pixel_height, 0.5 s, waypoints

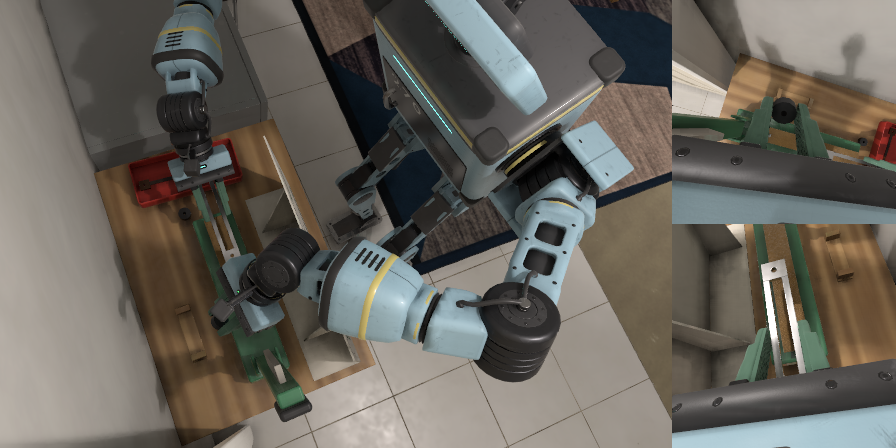R -99 1131 387, 28 70 -66, -92 1 -38, 31. L -65 973 149, -47 84 -27, -47 3 88, 25. Base. Camera 1264, 12 94 31, 99 -12 0

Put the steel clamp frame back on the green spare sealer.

R232266133500500500469 L221319291500500500475 B500500500
